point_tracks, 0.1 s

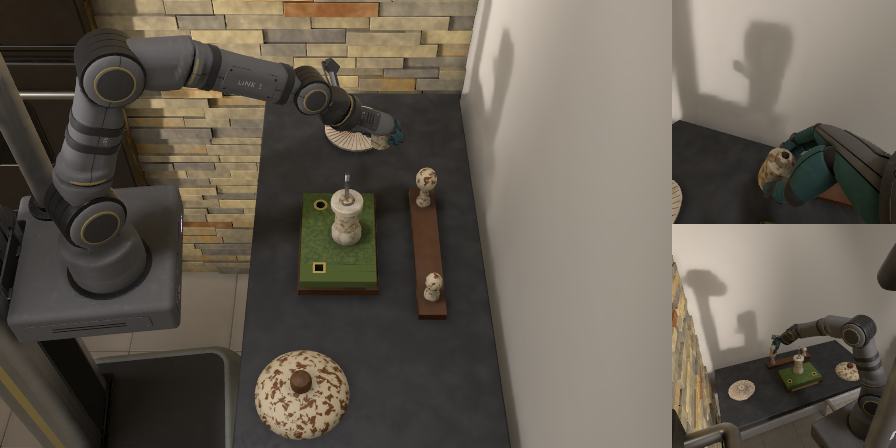R 83 -163 1332, 13 22 97, 96 22 -17, 29, tips 12 17 104, 21 58 105, 6 59 105. Base. Camera 1134, 0 -62 -79
0: (375.5, 110.3, 1.216)
1: (367.4, 131.9, 1.336)
2: (392.9, 137.1, 1.328)
3: (0.012, 0.017, 0.104)
4: (0.021, 0.058, 0.105)
5: (0.006, 0.059, 0.105)
base: (0.000, 0.000, 0.000)

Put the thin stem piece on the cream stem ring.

0: (372.5, 100.3, 1.152)
1: (363.5, 125.1, 1.271)
2: (382.6, 127.0, 1.268)
3: (0.015, 0.045, 0.096)
4: (0.018, 0.043, 0.101)
5: (0.005, 0.046, 0.101)
